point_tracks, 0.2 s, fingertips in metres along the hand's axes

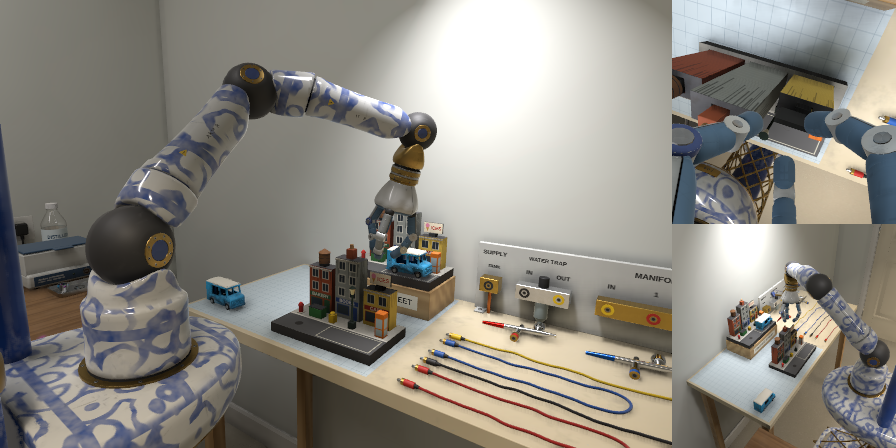R 99 54 884, -24 93 27, 58 36 -73, 36, tips 0 -26 146, 22 13 146, -23 13 146. Base. Camera 1206, 1 -98 -19
0: (397.7, 194.6, 0.852)
1: (373.1, 243.3, 0.904)
2: (390.9, 254.1, 0.863)
3 thumb: (0.000, -0.026, 0.146)
4 index: (0.022, 0.013, 0.146)
5 middle: (-0.023, 0.013, 0.146)
base: (0.000, 0.000, 0.000)

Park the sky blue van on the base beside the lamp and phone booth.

0: (395.1, 189.3, 0.863)
1: (365.1, 236.6, 0.917)
2: (395.7, 250.8, 0.864)
3 thumb: (0.000, -0.042, 0.146)
4 index: (0.036, 0.021, 0.146)
5 middle: (-0.036, 0.020, 0.147)
